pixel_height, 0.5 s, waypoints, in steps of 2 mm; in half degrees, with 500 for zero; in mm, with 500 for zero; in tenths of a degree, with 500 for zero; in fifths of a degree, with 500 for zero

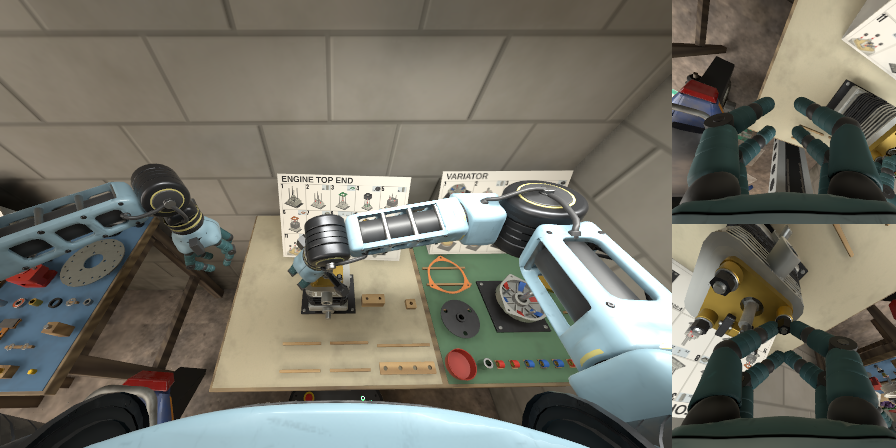R -65 501 250, -23 94 24, -72 0 -70, 9, tips 18 -12 131, 19 13 131, -19 6 129, -19 -6 129. L -284 474 268, 0 100 -1, 90 0 43, 19, tips 19 18 131, 19 -17 131, -19 -17 131, -19 17 131. Base. Head 0 52. Camera 1525, 0 79 62, 100 0 0

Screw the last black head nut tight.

R306276512500367501509t500496500i500505500m500506500r500495500 L217257526500500500501t500501500i500500500m500500500r500500500 B500500500
